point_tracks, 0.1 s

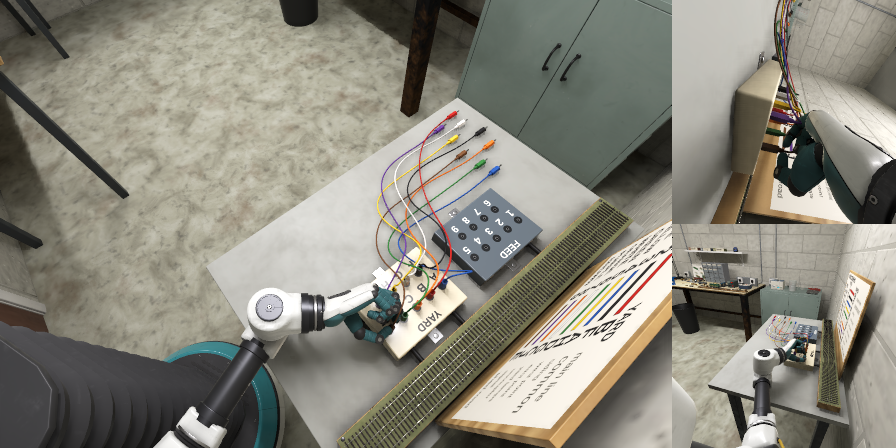R 108 185 603, 80 60 1, 58 -79 19, 2, tips 18 35 106, 19 59 107, 6 44 71, -10 41 63, -21 40 57. Base. Camera 694, -5 -47 -88
0: (341.5, 287.4, 0.601)
1: (392.8, 333.2, 0.600)
2: (399.7, 322.7, 0.605)
3: (0.018, 0.035, 0.106)
4: (0.019, 0.059, 0.107)
5: (0.006, 0.044, 0.071)
6: (-0.010, 0.041, 0.063)
7: (-0.021, 0.040, 0.057)
base: (0.000, 0.000, 0.000)

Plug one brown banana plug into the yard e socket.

0: (336.7, 277.7, 0.595)
1: (387.8, 325.1, 0.594)
2: (396.3, 312.1, 0.599)
3: (0.018, 0.032, 0.107)
4: (0.017, 0.063, 0.108)
5: (0.006, 0.043, 0.072)
6: (-0.010, 0.041, 0.065)
7: (-0.021, 0.039, 0.059)
